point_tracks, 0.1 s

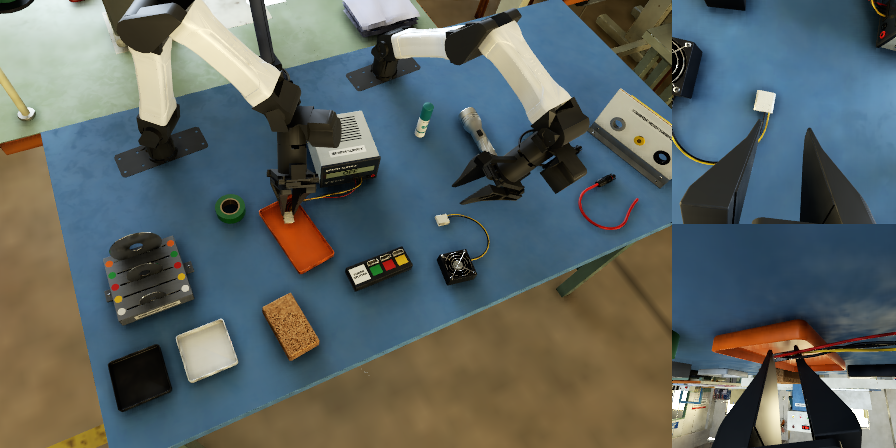R -102 -30 1046, -1 96 29, 94 -8 32, 20. L 264 -67 1041, -59 51 63, -27 -85 44, 42. Camera 914, 7 -50 -86
0: (285.7, 152.2, 1.011)
1: (277.5, 209.5, 1.040)
2: (295.9, 208.1, 1.052)
10: (505.9, 157.3, 0.966)
11: (454.7, 179.4, 1.055)
12: (465.9, 203.5, 1.027)

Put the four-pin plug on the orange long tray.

0: (285.7, 152.3, 1.011)
1: (273.5, 210.0, 1.037)
2: (299.4, 208.0, 1.055)
10: (505.5, 157.5, 0.967)
11: (454.2, 179.2, 1.056)
12: (465.3, 203.4, 1.029)
